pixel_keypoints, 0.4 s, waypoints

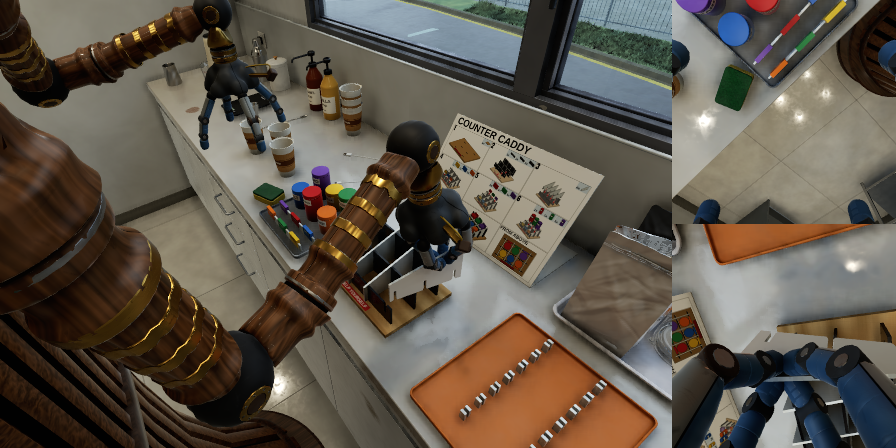R 215 66 792, 34 66 67, -85 -9 51, 5, tips 0 -12 177, 11 -1 177, -1 13 177, -12 2 178. L -244 -251 1032, 9 76 65, 54 51 -67, 195, tips 0 110 179, 110 0 179, 0 -110 179, -110 0 179. Base. Camera 1641, -9 -75 -65

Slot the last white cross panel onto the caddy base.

R577465532592522539582523531t499516490i480506486m503477485r525492483 L396292500424380500394338500 B500500500
